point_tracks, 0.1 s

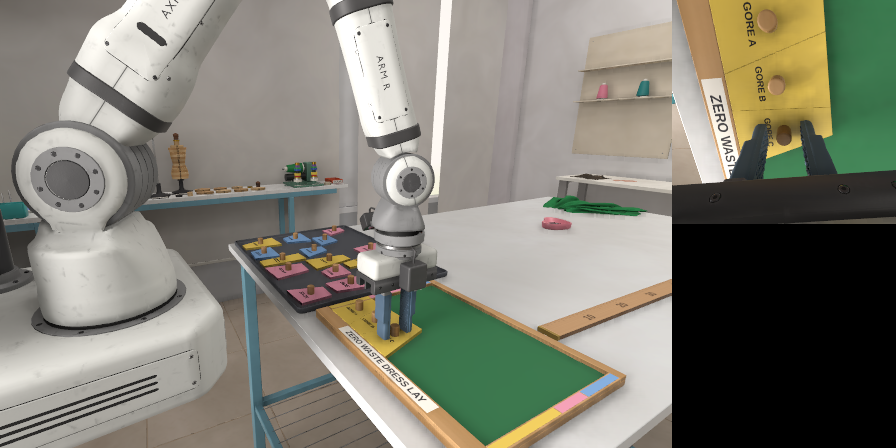R 88 154 552, 0 97 26, 88 -13 47, 30. Base. Camera 318, 0 -97 -25
0: (397.2, 249.9, 0.520)
1: (380.0, 329.6, 0.540)
2: (406.7, 321.0, 0.563)
base: (0.000, 0.000, 0.000)

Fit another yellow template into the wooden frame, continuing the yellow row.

0: (397.2, 245.1, 0.518)
1: (379.8, 325.1, 0.538)
2: (406.6, 316.8, 0.561)
